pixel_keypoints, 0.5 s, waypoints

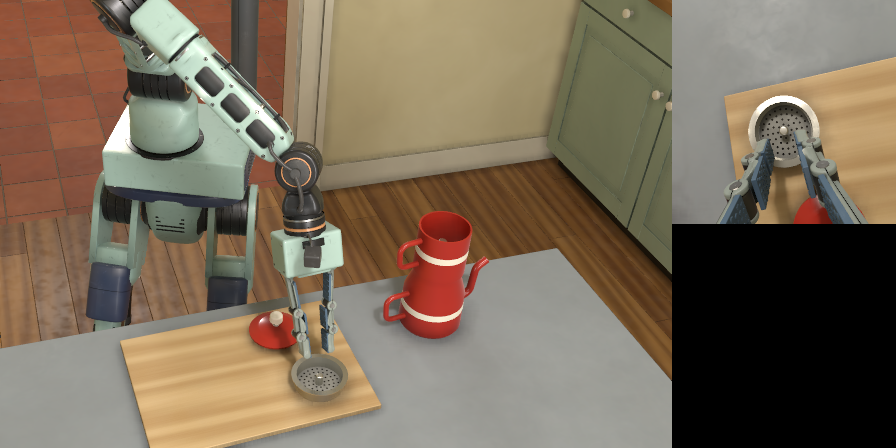R -32 183 1450, 8 95 29, -91 19 -36, 26. Camera 1094, 7 -80 -59

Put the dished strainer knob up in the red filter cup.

R475612509495711508468722509
